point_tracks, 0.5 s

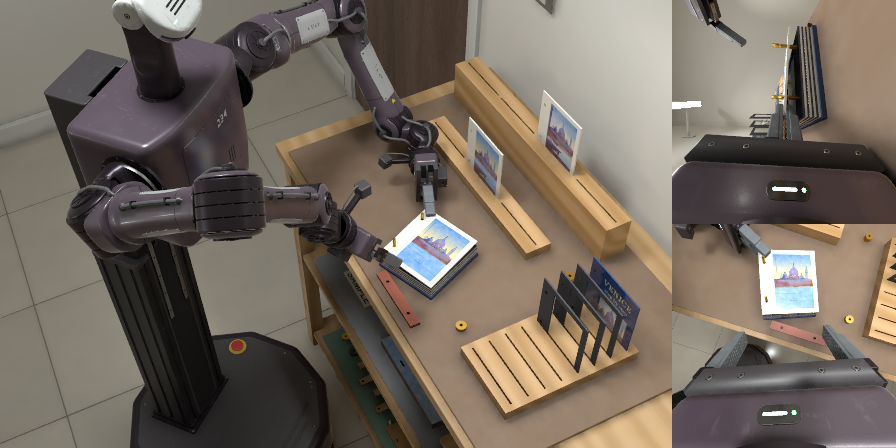R 70 47 1760, 49 27 83, 72 42 -56, 110. L 200 -24 1935, 4 81 -59, 6 59 81, 2. Base. Camera 1498, -6 -67 -74
0: (341.4, 231.3, 1.661)
1: (347.1, 233.3, 1.796)
2: (397.0, 262.6, 1.724)
10: (423.9, 168.2, 2.006)
11: (429.2, 215.0, 1.944)
12: (429.4, 208.7, 1.926)
base: (0.000, 0.000, 0.000)

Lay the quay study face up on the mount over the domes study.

0: (341.4, 231.3, 1.661)
1: (347.1, 233.2, 1.796)
2: (397.0, 262.5, 1.724)
10: (423.6, 168.3, 2.006)
11: (428.8, 216.6, 1.948)
12: (429.1, 207.5, 1.922)
